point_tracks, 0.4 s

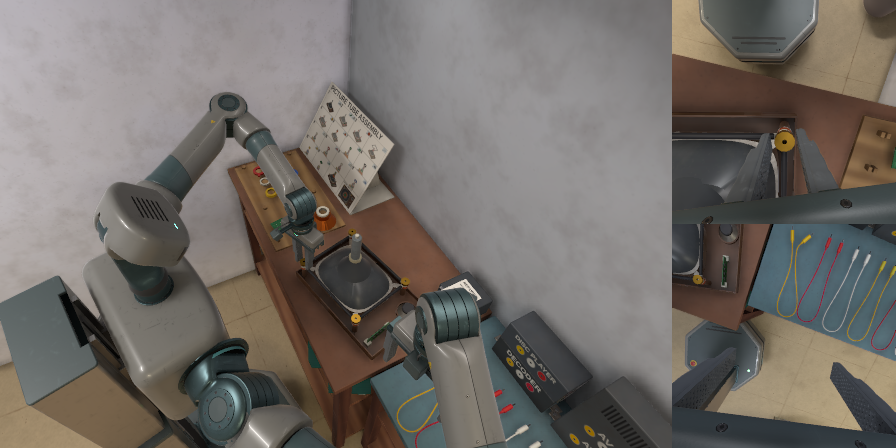R 147 294 759, -2 65 76, 63 60 -50, 128. L -99 116 1283, -2 65 76, -74 -52 42, 34. Base. Camera 1144, 2 -65 -76
0: (427.0, 356.1, 0.668)
1: (387.1, 352.0, 0.796)
2: (445.2, 415.8, 0.722)
10: (301.5, 235.9, 1.192)
11: (297.0, 255.3, 1.294)
12: (309.3, 264.9, 1.271)
base: (0.000, 0.000, 0.000)

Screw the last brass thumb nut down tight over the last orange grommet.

0: (427.1, 356.0, 0.668)
1: (387.1, 351.9, 0.796)
2: (445.2, 415.7, 0.722)
10: (301.4, 236.0, 1.191)
11: (294.7, 262.2, 1.277)
12: (311.5, 258.3, 1.288)
